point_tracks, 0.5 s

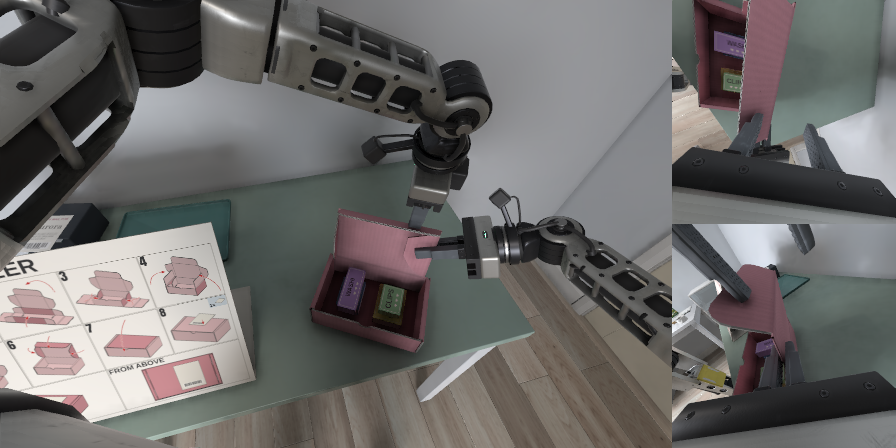R 159 48 554, -92 10 39, 25 -61 75, 6. L 139 -32 503, 6 48 88, 28 -85 45, 57. Base. Head 12 50. Camera 590, 0 -64 -77
0: (493.8, 243.8, 0.507)
1: (420.7, 253.7, 0.544)
2: (421.2, 244.2, 0.563)
10: (434.9, 155.8, 0.398)
11: (421.6, 185.7, 0.520)
12: (414.3, 223.6, 0.486)
base: (0.000, 0.000, 0.000)
head: (0.209, 0.873)

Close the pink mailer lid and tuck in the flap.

0: (515.5, 250.4, 0.492)
1: (438.5, 264.9, 0.520)
2: (439.2, 243.3, 0.564)
10: (431.2, 169.1, 0.411)
11: (418.2, 199.3, 0.532)
12: (411.3, 236.3, 0.493)
head: (0.211, 0.872)
